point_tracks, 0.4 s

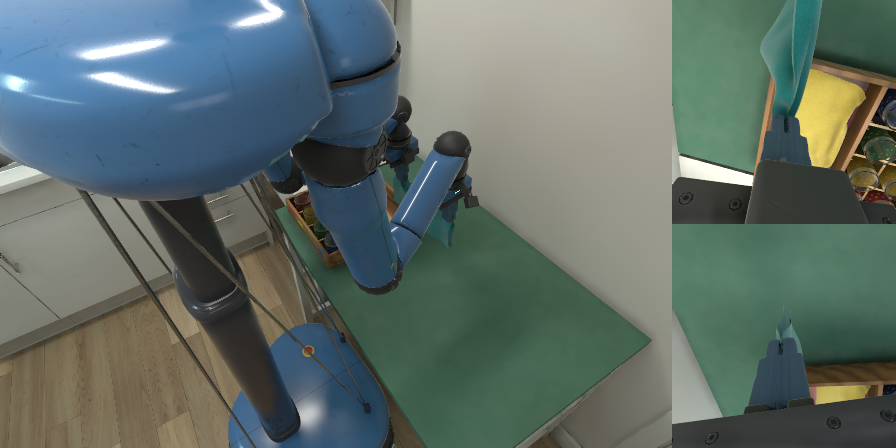R 295 -23 1002, 19 64 75, -84 49 -21, 2. L 194 -141 1123, 19 64 75, -84 50 -21, 2. Base. Camera 920, -7 -70 -71
0: (449.3, 181.2, 0.912)
1: (451.0, 212.1, 1.004)
2: (444.4, 216.3, 0.999)
10: (398.3, 142.5, 1.034)
11: (398.0, 176.7, 1.121)
12: (404.0, 173.2, 1.126)
base: (0.000, 0.000, 0.000)

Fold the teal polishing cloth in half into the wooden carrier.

0: (433.1, 168.0, 0.949)
1: (436.0, 199.2, 1.041)
2: (430.1, 202.7, 1.037)
10: (387.5, 132.0, 1.073)
11: (387.9, 165.8, 1.161)
12: (393.8, 162.5, 1.165)
